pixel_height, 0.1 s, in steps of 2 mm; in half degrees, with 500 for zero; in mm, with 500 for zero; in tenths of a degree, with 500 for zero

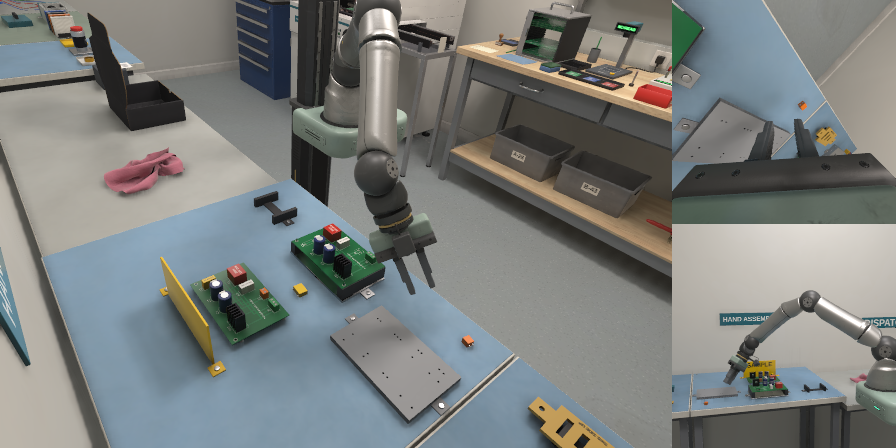R 196 542 567, 45 82 -35, 89 -46 7, 27. Base. Camera 1485, 4 59 81, 100 -7 0

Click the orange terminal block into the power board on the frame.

R439296464469487514500 B500500500
